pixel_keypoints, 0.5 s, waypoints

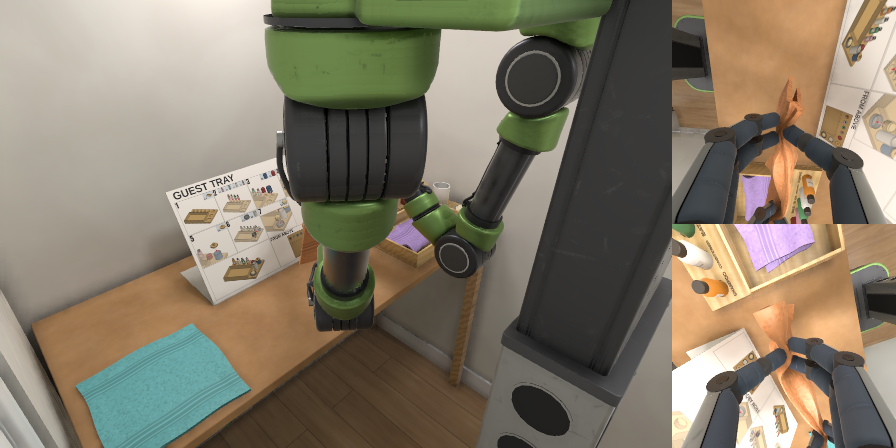R 57 -62 1090, 2 87 50, 45 43 -78, 0, tips 0 -5 141, 12 12 145, -12 11 145. L -52 -8 1000, 1 87 50, -69 -35 63, 2, tips 0 7 142, 12 -13 146, -12 -11 145. Base. Camera 677, -2 -87 -50

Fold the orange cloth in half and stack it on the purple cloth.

R520402501518462501522467501t500516491i500485493m500483492 L476427501476492498480495503t500483491i500518492m500517492 B499361500
